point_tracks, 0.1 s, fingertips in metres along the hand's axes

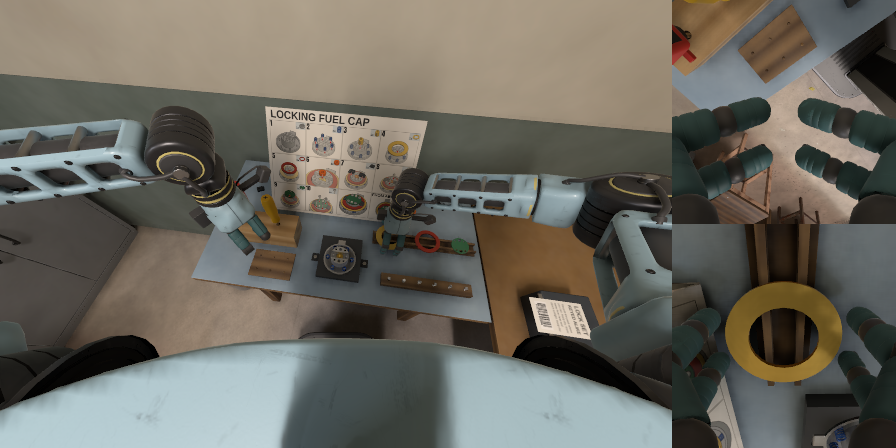R 161 36 685, 0 50 86, -15 86 -50, 86, tips 19 -51 131, 19 51 131, -19 51 131, -19 -51 131. L -180 19 461, 0 49 87, 71 62 -35, 15, tips 19 16 109, 19 -16 109, -19 -15 109, -19 16 109. Base. Head 0 60. Camera 635, 0 -50 -87
0: (398.5, 213.3, 0.581)
1: (389.4, 219.8, 0.711)
2: (388.3, 251.3, 0.658)
3 thumb: (0.019, -0.051, 0.131)
4 index: (0.019, 0.051, 0.131)
5 middle: (-0.019, 0.051, 0.131)
6 ring: (-0.019, -0.051, 0.131)
10: (219.6, 196.9, 0.357)
11: (250.7, 237.8, 0.455)
12: (240.8, 226.9, 0.467)
13 thumb: (0.019, 0.016, 0.109)
14 index: (0.019, -0.016, 0.109)
15 middle: (-0.019, -0.015, 0.109)
16 ring: (-0.019, 0.016, 0.109)
base: (0.000, 0.000, 0.000)
head: (-0.001, 1.046)

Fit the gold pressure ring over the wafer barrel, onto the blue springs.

0: (398.5, 213.4, 0.581)
1: (389.4, 220.3, 0.711)
2: (388.3, 250.9, 0.660)
3 thumb: (0.019, -0.045, 0.131)
4 index: (0.019, 0.045, 0.131)
5 middle: (-0.019, 0.046, 0.131)
6 ring: (-0.019, -0.045, 0.131)
10: (219.7, 196.9, 0.357)
11: (250.7, 237.9, 0.455)
12: (240.8, 226.9, 0.467)
14 index: (0.019, -0.015, 0.109)
